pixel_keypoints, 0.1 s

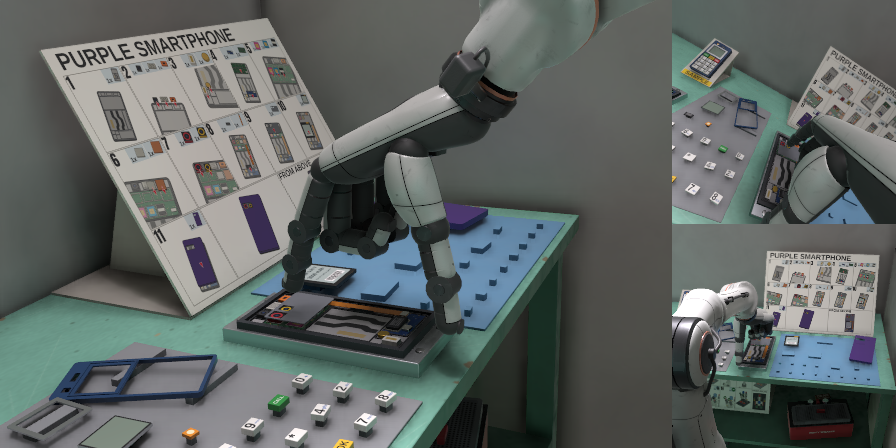R 28 62 717, -4 97 24, -83 -16 53, 98, tips 22 -14 176, 22 149 176, 9 62 106, -14 57 94, -31 55 85. Base. Camera 1098, -5 -95 -30

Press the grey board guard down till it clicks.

R537404500591624498475581502t500498499i500501500m500500500r500500500l500500500 B500500500
